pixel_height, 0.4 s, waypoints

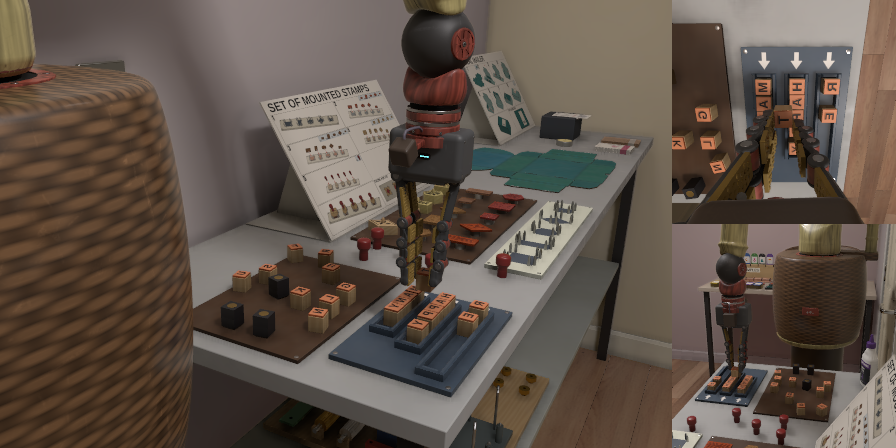R 114 316 769, -1 100 0, 88 1 -47, 19. Camera 395, 0 32 95, 100 -1 0

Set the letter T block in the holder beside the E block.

R459301062499505500492
